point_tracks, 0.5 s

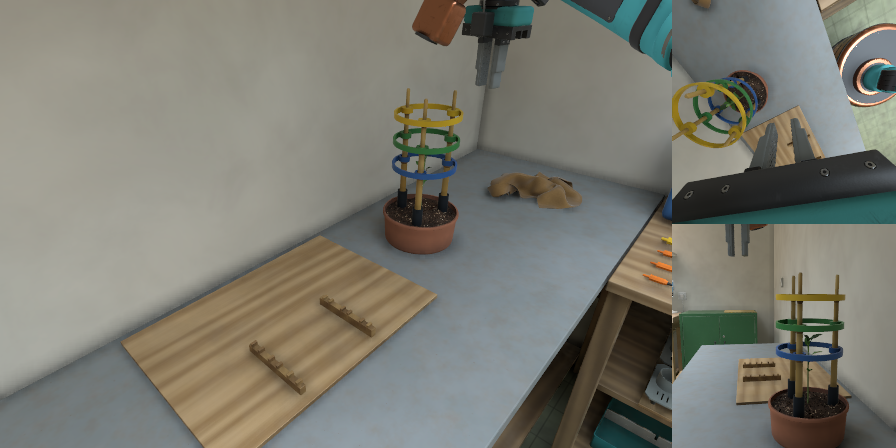R 278 -263 781, 3 87 49, 51 41 -76, 20. Base. Camera 590, -3 -87 -50
0: (497.6, 5.4, 0.722)
1: (478.7, 77.2, 0.796)
2: (495.7, 80.7, 0.766)
base: (0.000, 0.000, 0.000)

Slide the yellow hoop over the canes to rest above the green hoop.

done
